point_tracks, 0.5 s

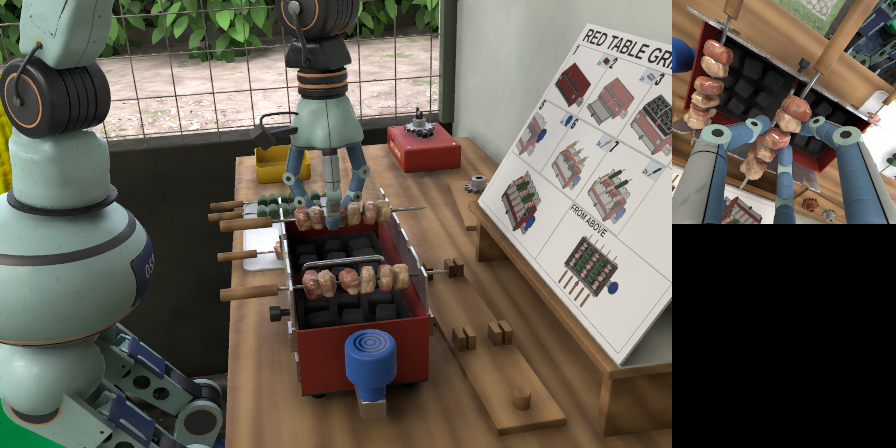R -8 -17 821, 5 92 39, -12 -38 92, 32, tips 0 -27 147, 19 13 146, -19 13 145. Base. Camera 507, -5 -91 -42
0: (323.8, 117.3, 0.774)
1: (331.6, 217.0, 0.797)
2: (326.9, 202.3, 0.845)
3: (0.000, -0.027, 0.147)
4: (0.019, 0.013, 0.146)
5: (-0.019, 0.013, 0.145)
base: (0.000, 0.000, 0.000)

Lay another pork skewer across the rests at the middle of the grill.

0: (324.6, 145.9, 0.789)
1: (332.3, 240.6, 0.818)
2: (329.0, 229.4, 0.852)
3: (0.000, -0.021, 0.145)
4: (0.019, 0.009, 0.145)
5: (-0.019, 0.009, 0.145)
